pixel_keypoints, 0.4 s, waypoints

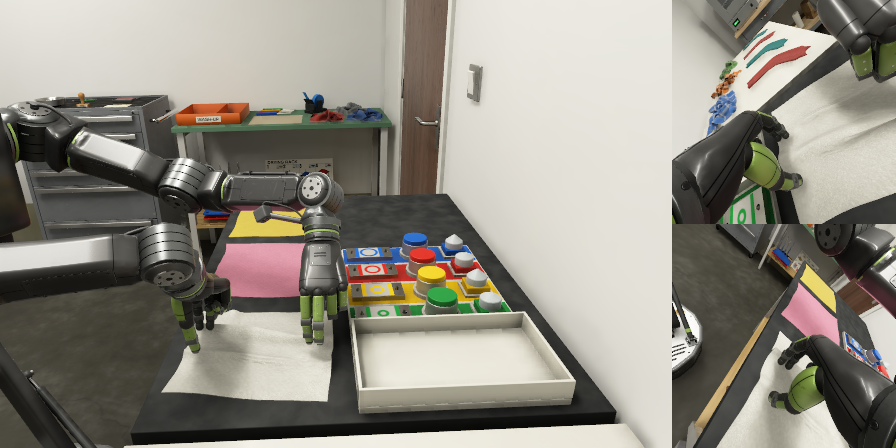R -223 178 778, 4 92 39, 0 -39 92, 43, tips 15 18 125, 24 76 126, 6 76 126, -10 40 66, -22 39 60. L -35 168 797, 3 94 35, 0 -35 94, 59, tips 15 -8 126, 23 -80 125, 6 -85 125, -10 -41 66, -22 -39 59. Base. Camera 494, -2 -92 -38

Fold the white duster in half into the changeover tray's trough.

R352563508359675512370645502t500506499i500495499m500497500r500500498l501501499 L471557487477639479474670501t500493498i500507500m500509500r500500500l500500500 B500500500
